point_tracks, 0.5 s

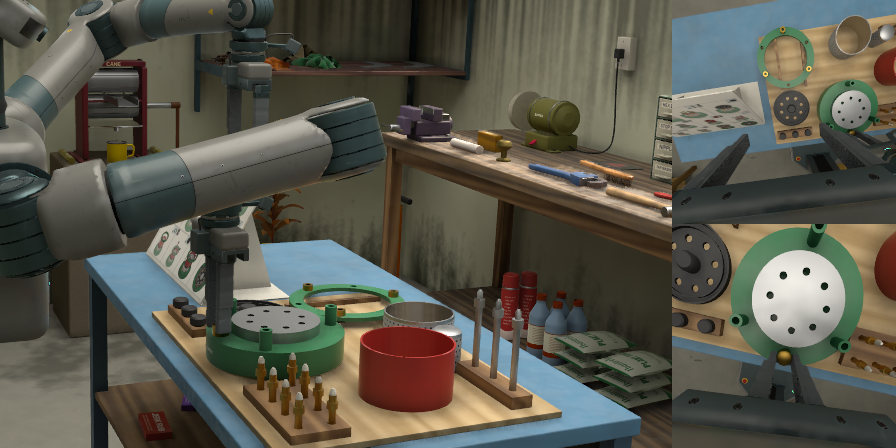R -193 162 1790, -3 98 22, 49 21 -85, 27. L -167 -135 2020, -4 97 22, 40 22 -89, 128. Base. Camera 646, 4 -97 -22
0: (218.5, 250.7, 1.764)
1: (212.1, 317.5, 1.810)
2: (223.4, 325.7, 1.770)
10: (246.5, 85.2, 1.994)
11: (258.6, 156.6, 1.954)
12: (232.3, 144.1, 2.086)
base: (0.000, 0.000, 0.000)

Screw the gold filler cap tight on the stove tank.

0: (218.3, 250.1, 1.767)
1: (221.8, 317.3, 1.812)
2: (212.8, 324.6, 1.773)
10: (246.4, 85.0, 1.993)
11: (258.5, 156.4, 1.954)
12: (232.2, 143.9, 2.086)
